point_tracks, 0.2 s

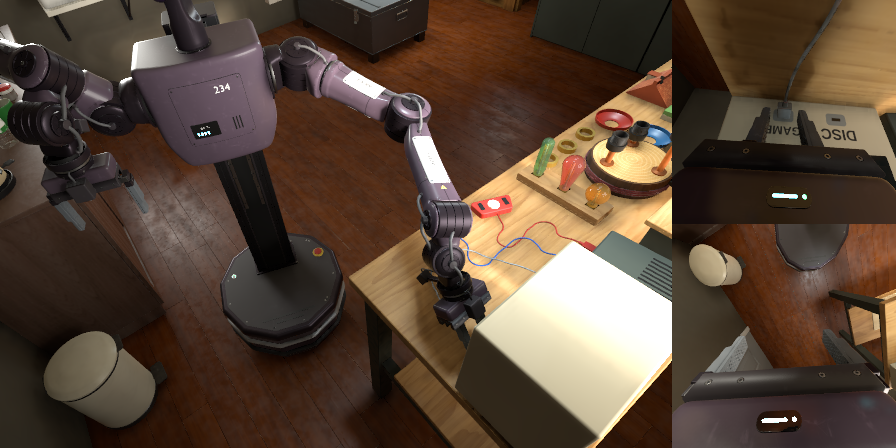R -431 -18 784, 10 66 75, 95 -27 12, 110. L 299 243 865, 42 86 30, 79 -51 35, 39. Base. Camera 891, -10 -66 -75
0: (74.6, 165.9, 0.694)
1: (75.7, 222.7, 0.776)
2: (144.7, 204.3, 0.791)
10: (457.1, 292.1, 0.829)
11: (485.1, 329.4, 0.875)
12: (466.5, 346.2, 0.855)
base: (0.000, 0.000, 0.000)

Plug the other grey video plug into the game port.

0: (74.6, 165.4, 0.694)
1: (75.7, 222.3, 0.776)
2: (144.7, 203.9, 0.792)
10: (452.2, 280.4, 0.822)
11: (480.6, 318.7, 0.868)
12: (461.8, 335.3, 0.848)
